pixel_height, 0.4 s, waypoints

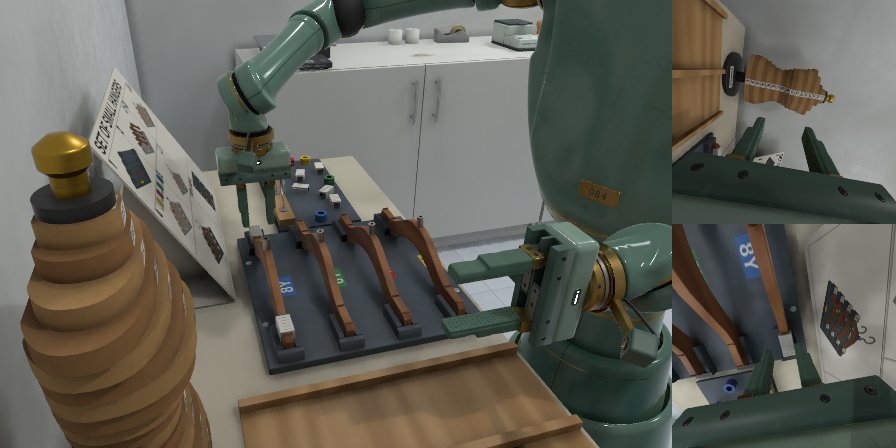R -129 418 776, 0 100 0, -96 0 -28, 30. L 115 298 392, -96 0 -27, 0 -100 0, 52. Base. Camera 487, 0 49 87, 100 0 0

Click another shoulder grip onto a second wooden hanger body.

R288175114501500500500 L460299189500499500500 B500500500
